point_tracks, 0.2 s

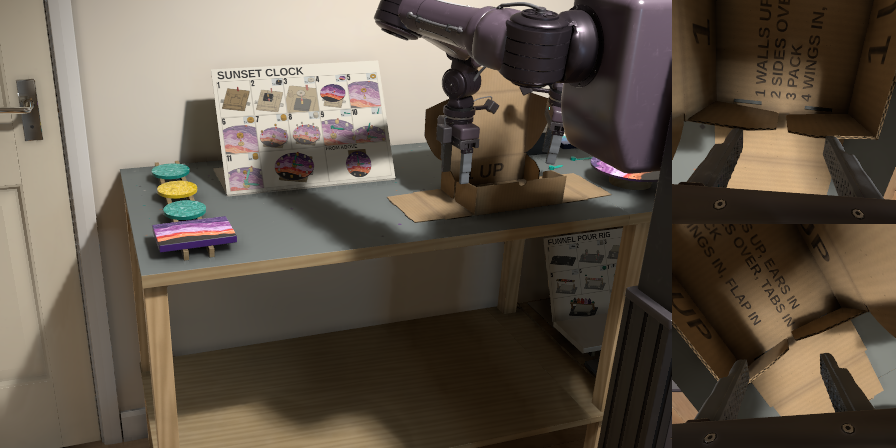R 499 -166 1843, -11 88 47, 13 -45 88, 64. L 270 -117 1788, -1 91 41, 36 38 -85, 73. Base. Camera 695, 2 -91 -41
0: (560.8, 103.3, 1.787)
1: (550.4, 158.8, 1.806)
2: (546.3, 145.5, 1.880)
10: (457.6, 120.2, 1.738)
11: (464.1, 178.1, 1.748)
12: (444.1, 164.7, 1.827)
base: (0.000, 0.000, 0.000)

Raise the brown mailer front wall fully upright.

0: (558.9, 103.9, 1.792)
1: (553.4, 160.0, 1.806)
2: (543.3, 146.4, 1.884)
10: (458.4, 124.5, 1.738)
11: (464.6, 182.5, 1.748)
12: (444.5, 168.8, 1.827)
